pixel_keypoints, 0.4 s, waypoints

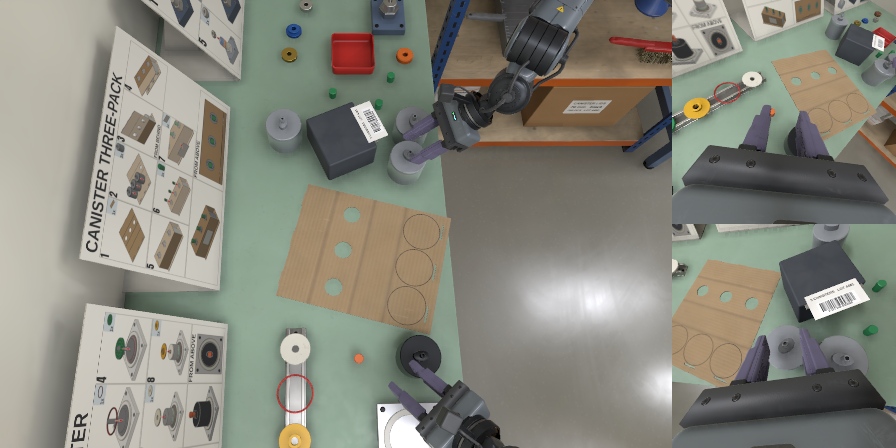R 158 -154 955, -70 37 61, -23 -92 31, 44. L 114 248 757, -57 -36 74, 72 -65 24, 37. Base. Camera 954, 3 -32 -95

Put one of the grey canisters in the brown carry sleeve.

R623343509576403511570374505 L628808500 B500500500
